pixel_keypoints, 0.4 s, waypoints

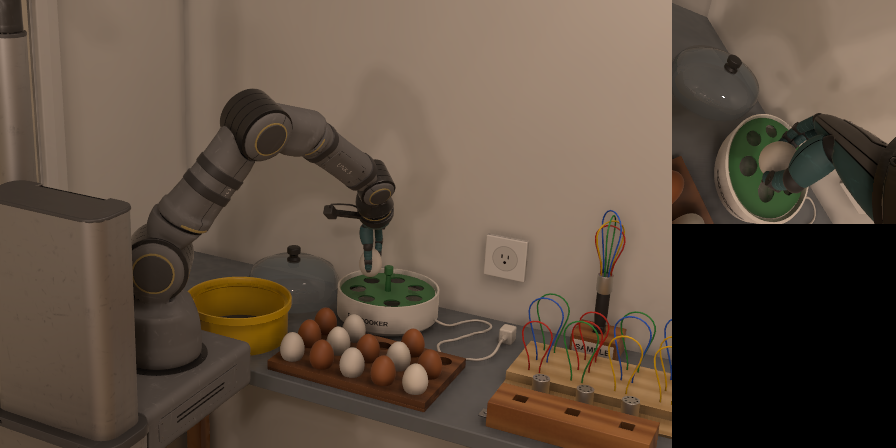R 65 70 1983, -3 94 33, 17 -32 93, 36, tips 13 14 104, 18 63 105, 3 62 105. Base. Camera 1701, 3 -94 -33

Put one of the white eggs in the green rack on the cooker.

R534469503529565507532553500t501510499i500493499m500497500 B499500500
